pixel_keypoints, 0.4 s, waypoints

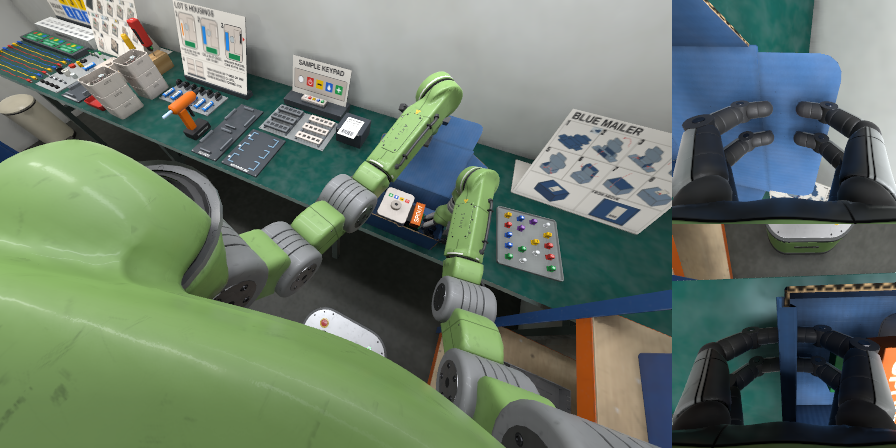R 344 44 777, -6 59 81, -89 -39 21, 5, tips 18 -8 128, 18 13 128, -18 14 126, -18 -8 127. L 296 -313 728, 29 -15 95, 35 -90 -25, 22, tips 19 19 130, 18 -19 130, -18 -19 131, -18 19 130. Base. Camera 723, 0 -47 -88

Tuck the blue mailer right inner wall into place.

R612485523599523509592519509t500499499i500498498m500500501r500502500 L594338502593343500586367503t499500500i500501500m500500500r500500500 B500500500
